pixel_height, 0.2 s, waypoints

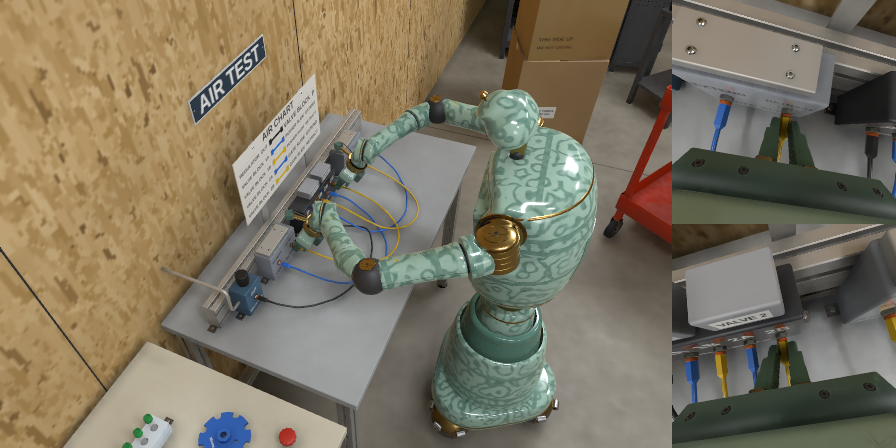R -60 1294 1438, -46 86 22, 43 0 90, 13. L -192 1294 1158, -47 85 22, 42 0 91, 13. Base. Camera 1358, -4 72 69, 100 6 0

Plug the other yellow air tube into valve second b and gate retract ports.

R339184063500500500515 L298244064500500500510 B500500500
